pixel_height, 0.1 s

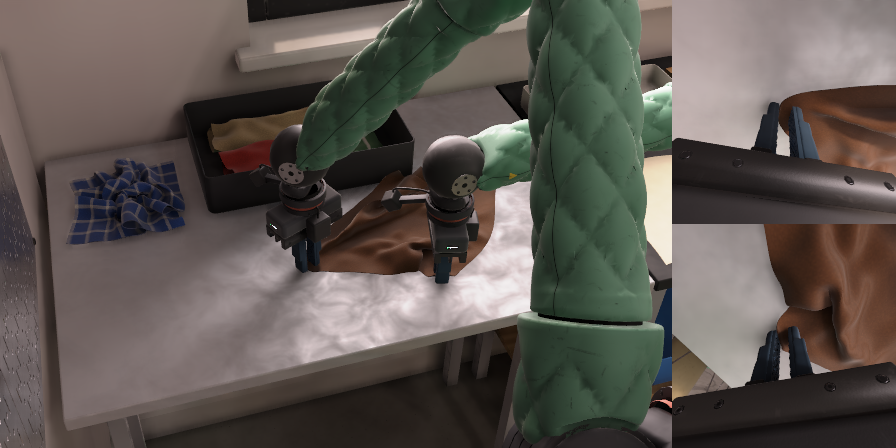R 164 929 953, 0 100 3, -3 -3 100, 12. L -46 929 978, 2 100 2, 77 -3 63, 13. Camera 943, 0 66 75, 100 0 0

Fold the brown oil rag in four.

R440270011499500500496 L308260010499500500495
